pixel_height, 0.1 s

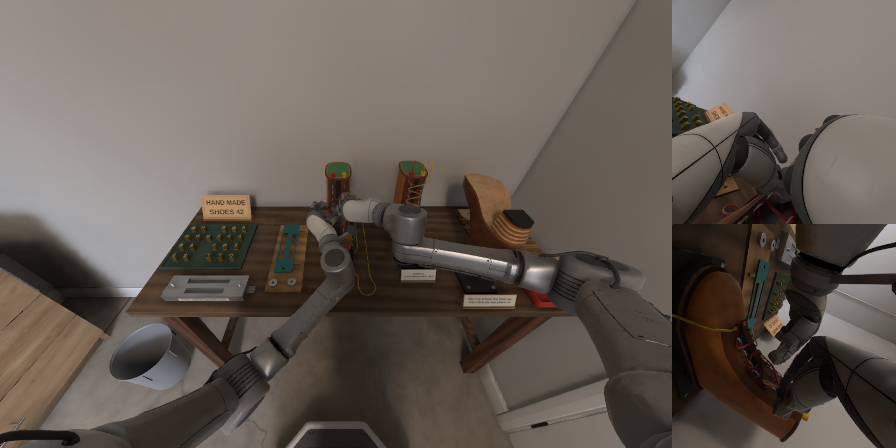R 43 422 573, -9 25 96, -99 3 -10, 0, tips 19 45 124, 19 59 125, 7 48 71, -11 46 63. L -18 448 578, 34 18 92, 89 26 -38, 1, tips 18 -38 122, 19 -63 124, 7 -48 78, -11 -44 70. Base. Head 0 42. Camera 617, 0 67 74, 100 0 0

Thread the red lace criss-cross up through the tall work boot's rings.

R349200194500500500500t501506498i501494497m500500500r500499501 L330208159490499475502t500501500i500498500m500500502r500500500 B500500500
